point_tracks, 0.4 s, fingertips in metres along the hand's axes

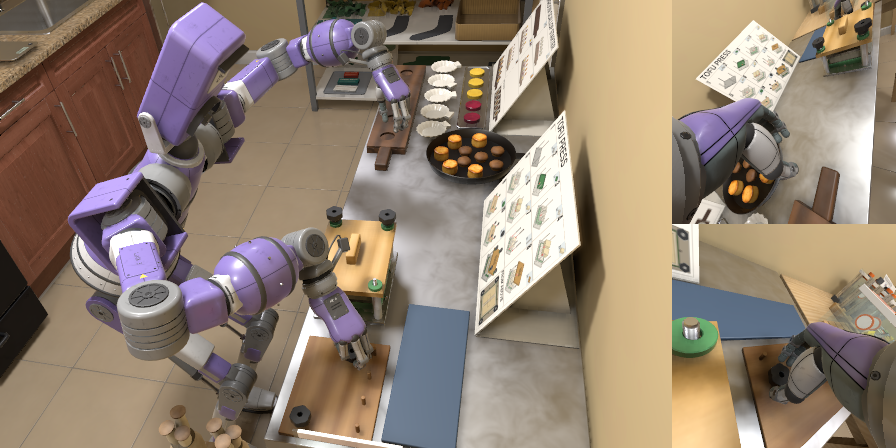R 30 237 1102, 10 75 65, 54 51 -67, 43, tips 15 18 125, 23 75 126, 6 76 125, -10 40 66. L 143 -261 1488, 11 76 64, -52 -51 69, 42, tips 15 -18 125, 23 -76 125, 6 -75 126, -10 -40 66. Base. Camera 936, -10 -75 -65
0: (345.5, 306.6, 1.023)
1: (341.9, 337.5, 1.123)
2: (360.4, 359.3, 1.081)
3 thumb: (0.015, 0.018, 0.125)
4 index: (0.023, 0.075, 0.126)
5 middle: (0.006, 0.076, 0.125)
6 ring: (-0.010, 0.040, 0.066)
10: (388.9, 77.9, 1.411)
11: (384.0, 116.3, 1.509)
12: (398.3, 125.8, 1.467)
13 thumb: (0.015, -0.018, 0.125)
14 index: (0.023, -0.076, 0.125)
15 middle: (0.006, -0.075, 0.126)
16 ring: (-0.010, -0.040, 0.066)
base: (0.000, 0.000, 0.000)

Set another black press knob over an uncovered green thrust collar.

0: (345.8, 309.2, 1.028)
1: (346.0, 344.2, 1.118)
2: (356.7, 356.8, 1.094)
3 thumb: (0.015, 0.026, 0.125)
4 index: (0.023, 0.065, 0.126)
5 middle: (0.006, 0.067, 0.125)
14 index: (0.023, -0.075, 0.125)
16 ring: (-0.010, -0.040, 0.065)
